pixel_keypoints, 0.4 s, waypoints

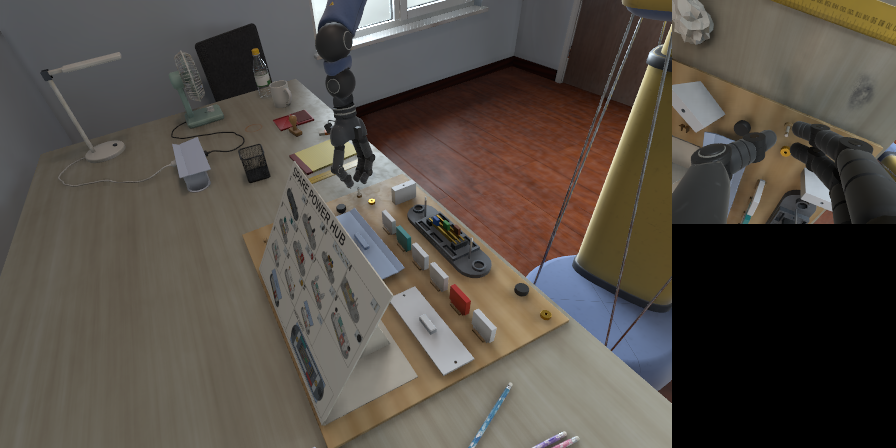R 54 -131 1121, 16 86 48, 75 -42 51, 18, tips 0 -21 176, 15 20 178, -15 19 178. Camera 707, -13 -75 -65

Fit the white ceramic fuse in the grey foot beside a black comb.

R513384515513447512524438516t500501500i500500500m500501500
